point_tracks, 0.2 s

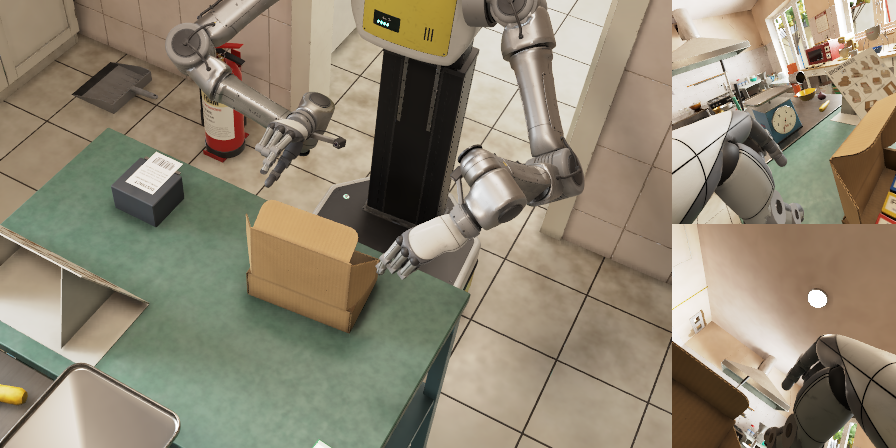R -134 -99 1766, -45 85 -27, -9 -35 -93, 31, tips 13 18 134, 16 83 135, 7 47 80, -11 43 71. L 109 75 1631, -42 53 74, 76 -24 61, 30, tips 13 -18 134, 17 -82 135, 7 -47 80, -11 -43 72. Base. Camera 2362, 5 -66 -75
0: (295.5, 124.2, 1.798)
1: (269.9, 178.4, 1.789)
2: (265.7, 168.3, 1.742)
3: (0.013, 0.018, 0.134)
4: (0.016, 0.083, 0.135)
5: (0.007, 0.047, 0.080)
6: (-0.011, 0.043, 0.071)
10: (426.5, 229.8, 1.543)
11: (403.7, 259.9, 1.646)
12: (384.3, 267.3, 1.616)
13: (0.013, -0.018, 0.134)
14: (0.017, -0.082, 0.135)
15: (0.007, -0.047, 0.080)
16: (-0.011, -0.043, 0.072)
base: (0.000, 0.000, 0.000)

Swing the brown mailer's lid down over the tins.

0: (282.0, 119.5, 1.781)
1: (262.7, 177.1, 1.786)
2: (257.9, 170.2, 1.737)
4: (0.016, 0.084, 0.135)
5: (0.007, 0.047, 0.079)
6: (-0.011, 0.044, 0.071)
10: (426.6, 230.2, 1.543)
11: (403.8, 260.3, 1.646)
12: (384.5, 267.6, 1.616)
14: (0.017, -0.083, 0.135)
15: (0.007, -0.047, 0.079)
